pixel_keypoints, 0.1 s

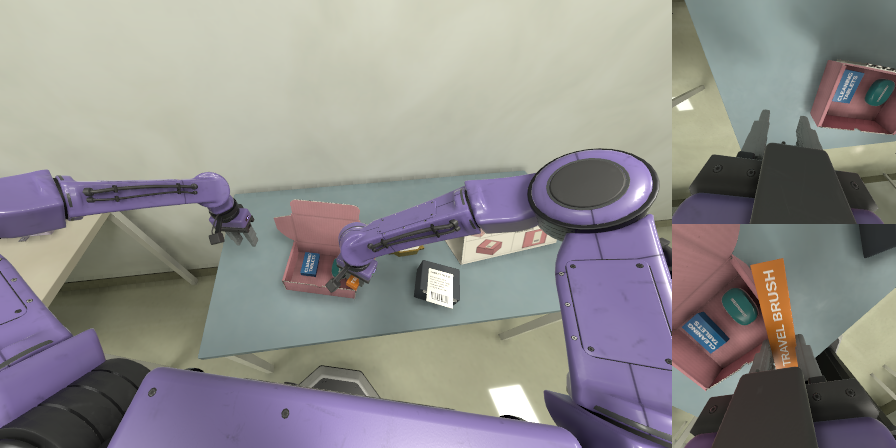R 59 157 657, 6 55 83, 85 41 -33, 33. L -273 50 683, 9 63 78, 99 5 -15, 40. Base. Camera 749, 0 -62 -79

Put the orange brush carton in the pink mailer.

R493544531487566522502571537 L392484500
